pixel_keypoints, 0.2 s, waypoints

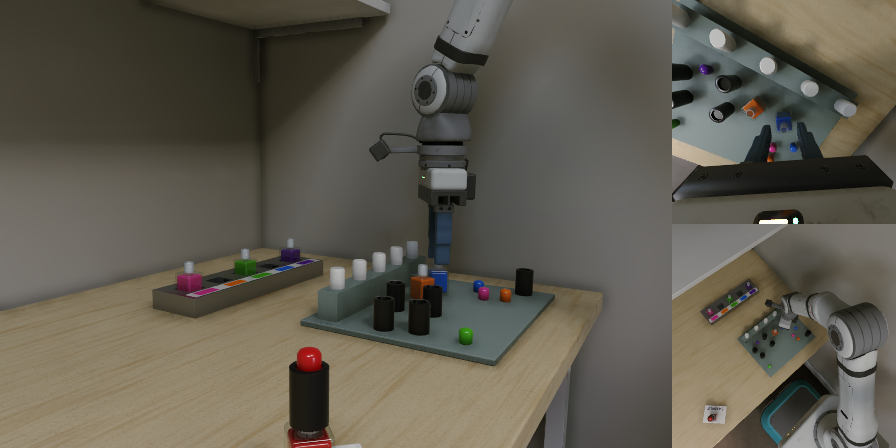R 146 41 816, -1 99 14, -1 -14 99, 36. Camera 225, 1 -99 -14

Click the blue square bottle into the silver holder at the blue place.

R604437504604569504597556504
